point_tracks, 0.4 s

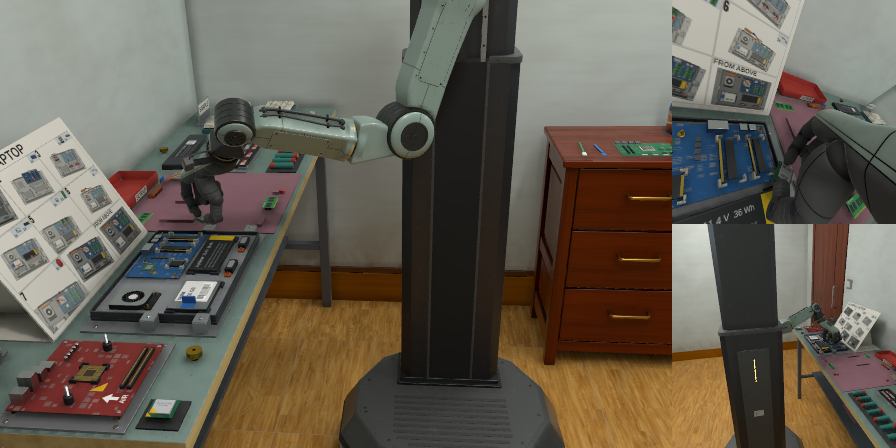R -271 -8 1394, 4 91 42, -65 -30 70, 12, tips 22 34 129, 23 78 130, 8 53 78, -13 50 70. Base. Camera 618, -4 -91 -41
0: (196.7, 164.7, 1.344)
1: (207.9, 221.6, 1.383)
2: (199.9, 217.0, 1.406)
3: (0.022, 0.034, 0.129)
4: (0.023, 0.078, 0.130)
5: (0.008, 0.053, 0.078)
6: (-0.013, 0.050, 0.070)
base: (0.000, 0.000, 0.000)

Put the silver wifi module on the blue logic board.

0: (177.5, 180.9, 1.279)
1: (189.4, 238.6, 1.325)
2: (180.9, 237.1, 1.332)
3: (0.022, 0.036, 0.128)
4: (0.024, 0.074, 0.129)
